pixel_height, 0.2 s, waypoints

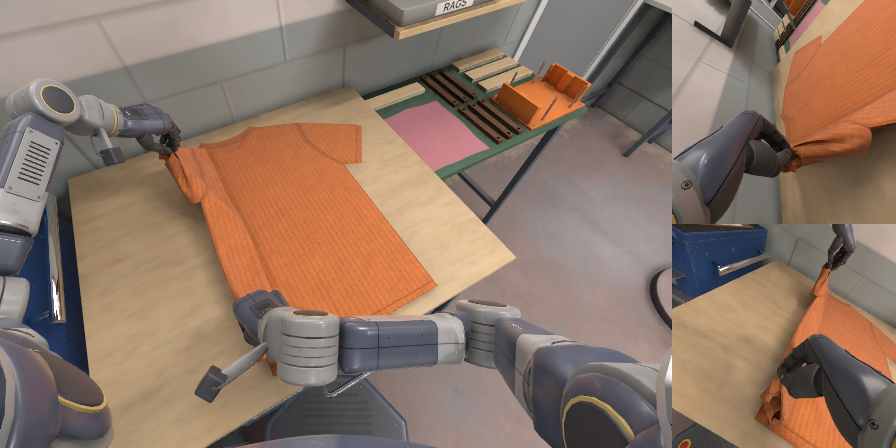R -145 557 122, -19 97 -16, -56 3 83, 0, tips 15 52 119, 18 58 125, 3 56 125, -12 53 121, -28 54 109. L -380 496 517, -15 96 23, -73 5 -68, 0, tips 16 -46 121, 17 -59 126, 4 -55 124, -13 -51 122, -28 -53 110. Base. Head 0 57. Camera 774, 0 84 54, 100 0 0

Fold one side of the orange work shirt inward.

R248338215500500500500t505519488i502481492m501492496r500500500l500501500 L161152274499500500500t504474485i502521491m501508496r500500500l500498500 B500500500 E500499
